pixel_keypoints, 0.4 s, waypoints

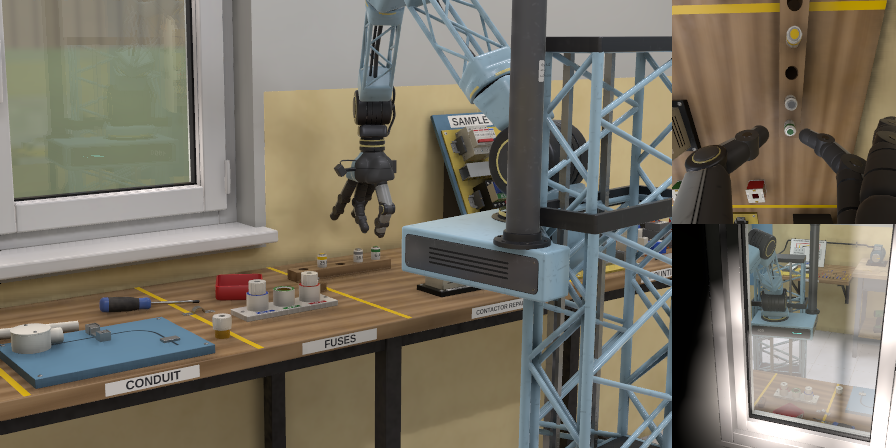R 85 3 2380, 0 99 17, -51 -15 85, 40, tips 0 -33 176, 30 122 160, 0 31 178, -30 122 159. Camera 547, 0 -98 -18

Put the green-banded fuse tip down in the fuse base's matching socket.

R539431508547510507531503509t500500500i500504496m500500500r500504497
